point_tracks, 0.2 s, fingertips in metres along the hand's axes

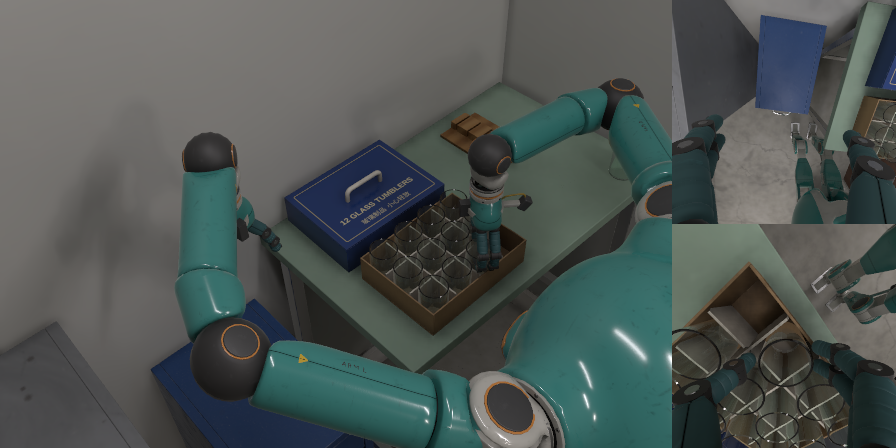R 276 49 1435, 7 70 71, 9 71 -70, 61, tips 0 -40 145, 12 38 146, -12 39 146. L -152 73 1192, 8 69 72, 70 -55 45, 126, tips 0 75 145, 12 -74 147, -12 -74 147. Base. Camera 1968, -8 -69 -72
0: (484.0, 203.3, 1.350)
1: (475.1, 233.3, 1.464)
2: (484.8, 264.4, 1.407)
3 thumb: (0.000, -0.040, 0.145)
4 index: (0.012, 0.038, 0.146)
5 middle: (-0.012, 0.039, 0.146)
10: (224.7, 216.4, 1.106)
11: (273.2, 243.5, 1.225)
12: (202.7, 296.9, 1.159)
13 thumb: (0.000, 0.075, 0.145)
14 index: (0.012, -0.074, 0.147)
15 middle: (-0.012, -0.074, 0.147)
base: (0.000, 0.000, 0.000)

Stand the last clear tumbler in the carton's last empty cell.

0: (484.4, 197.3, 1.340)
1: (475.2, 227.5, 1.455)
2: (485.3, 259.5, 1.396)
3 thumb: (0.000, -0.042, 0.145)
4 index: (0.012, 0.040, 0.146)
5 middle: (-0.012, 0.041, 0.146)
